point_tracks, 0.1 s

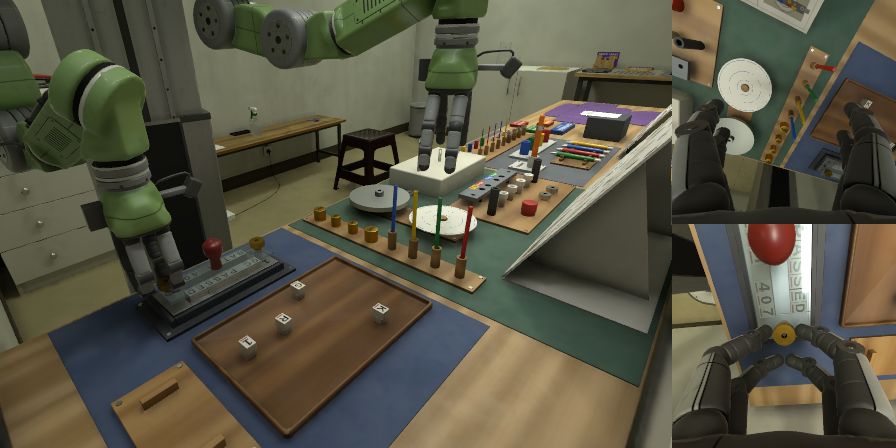R -254 82 538, 2 89 46, 68 32 -66, 24, tips 18 -20 147, 18 20 147, -18 8 143, -18 -8 143. L 175 -120 613, 3 89 46, -39 43 -82, 126, tips 18 74 147, 18 -74 147, -18 -74 147, -18 74 147. Base. Camera 1172, -3 -89 -45
0: (131.2, 203.5, 0.483)
1: (148.6, 275.1, 0.552)
2: (160.0, 288.2, 0.523)
3: (0.018, -0.020, 0.147)
4: (0.018, 0.020, 0.147)
5: (-0.018, 0.008, 0.143)
6: (-0.018, -0.008, 0.143)
10: (452.1, 67.8, 0.558)
11: (436.2, 162.0, 0.553)
12: (450.4, 137.0, 0.672)
13: (0.018, 0.074, 0.147)
14: (0.018, -0.074, 0.147)
15: (-0.018, -0.074, 0.147)
16: (-0.018, 0.074, 0.147)
base: (0.000, 0.000, 0.000)

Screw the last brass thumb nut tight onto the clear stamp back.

0: (137.2, 202.8, 0.483)
1: (144.8, 278.3, 0.544)
2: (174.3, 283.6, 0.531)
3: (0.018, -0.022, 0.147)
4: (0.018, 0.022, 0.147)
5: (-0.018, 0.013, 0.143)
6: (-0.018, -0.013, 0.144)
10: (452.0, 67.8, 0.558)
11: (436.2, 162.0, 0.553)
12: (450.3, 137.0, 0.672)
